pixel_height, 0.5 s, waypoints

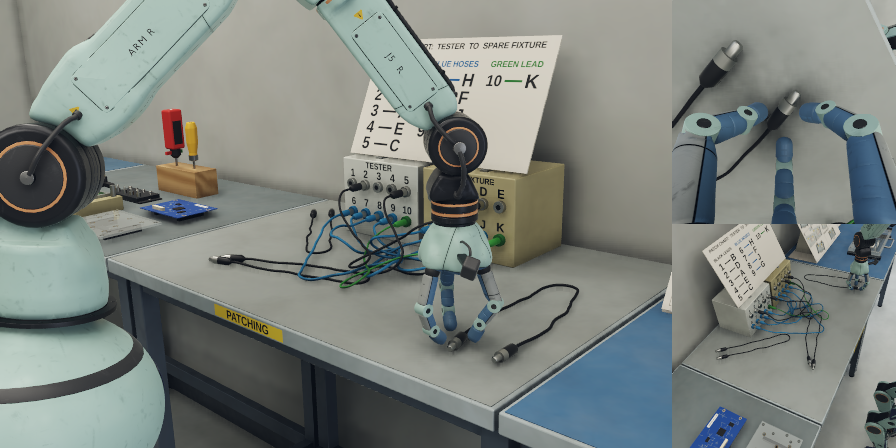R 144 392 895, 0 100 0, -89 0 45, 35, tips 0 -26 147, 22 13 147, -22 13 146. Base. Camera 415, -1 26 97, 100 4 0

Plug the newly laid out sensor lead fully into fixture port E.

R460294078483545512501t500500500i500500500m500500500 B500500500
